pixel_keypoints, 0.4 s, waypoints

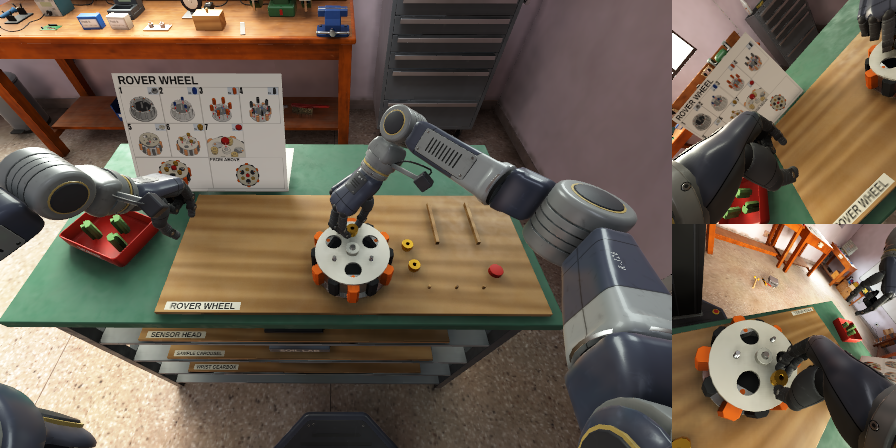R 35 8 680, 1 61 79, -86 40 -30, 17, tips 13 31 124, 24 63 125, 6 61 124, -9 40 59, -21 40 53. L -294 -4 591, 0 61 79, -27 76 -59, 23, tips 15 -20 125, 15 -73 126, 7 -44 74, -10 -40 66, -21 -39 60. Base. Head 0 52. Camera 638, 0 -61 -79

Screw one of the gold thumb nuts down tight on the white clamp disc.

R518447499520506488511503509t507522493i497487496m500491496r499502497l500501499 L318427500341508503352485497t500500500i500500500m500501500r500500500l501500500 B500500500 E500500
